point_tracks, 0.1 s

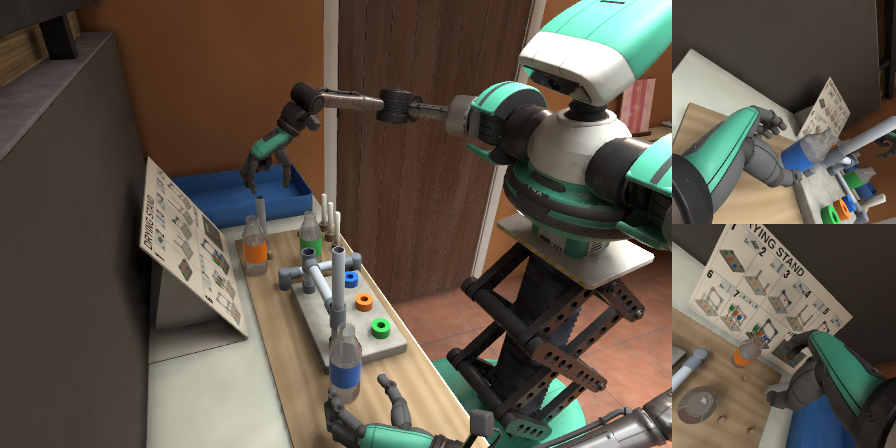R -160 -93 990, -1 86 51, -94 17 -30, 62, tips 15 8 124, 24 86 126, 6 85 125, -10 40 66, -21 39 60. L 36 258 643, -35 -41 84, 94 -17 31, 68, tips 15 -5 124, 21 -88 125, 3 -88 125, -13 -88 122, -27 -91 109. Camera 639, 1 -86 -51
0: (264.8, 135.9, 0.928)
1: (285.2, 181.8, 1.002)
2: (251.5, 186.5, 0.977)
3: (0.015, 0.008, 0.124)
4: (0.024, 0.086, 0.126)
5: (0.006, 0.085, 0.125)
6: (-0.010, 0.040, 0.066)
7: (-0.021, 0.039, 0.060)
10: (394.0, 456.4, 0.542)
11: (383.6, 380.3, 0.656)
12: (331.5, 396.6, 0.629)
13: (0.015, -0.005, 0.124)
14: (0.021, -0.088, 0.125)
15: (0.003, -0.088, 0.125)
16: (-0.013, -0.088, 0.122)
17: (-0.027, -0.091, 0.109)

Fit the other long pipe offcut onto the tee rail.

0: (256.3, 136.7, 0.973)
1: (276.8, 180.4, 1.047)
2: (244.6, 185.1, 1.023)
5: (0.006, 0.086, 0.126)
10: (394.0, 456.6, 0.541)
11: (383.6, 380.3, 0.656)
12: (331.4, 396.8, 0.629)
13: (0.015, -0.004, 0.124)
14: (0.021, -0.089, 0.125)
15: (0.004, -0.088, 0.125)
16: (-0.013, -0.089, 0.122)
17: (-0.027, -0.090, 0.108)
